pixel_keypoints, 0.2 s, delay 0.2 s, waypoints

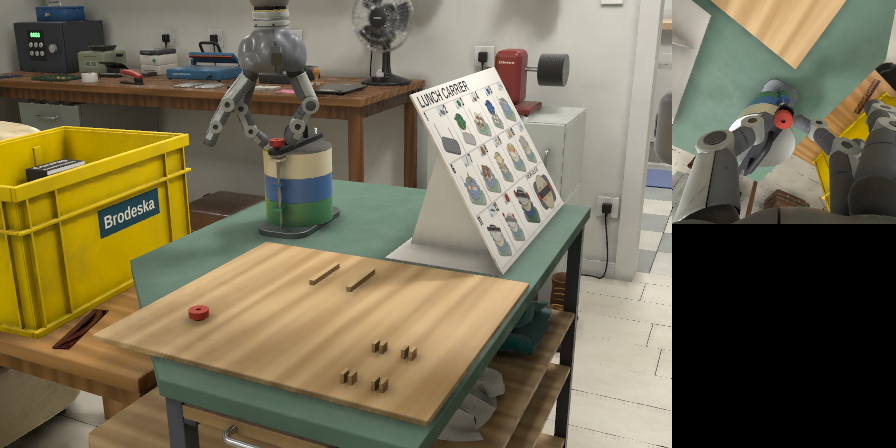R -102 -154 1277, 2 95 30, -100 5 -8, 26, tips 0 -26 176, 30 109 169, 0 23 178, -30 110 169. Base. Camera 415, -2 -95 -30

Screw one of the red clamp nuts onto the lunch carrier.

R435259499447364502432367497t500506499i500511493m500492498r500512491 B500500500
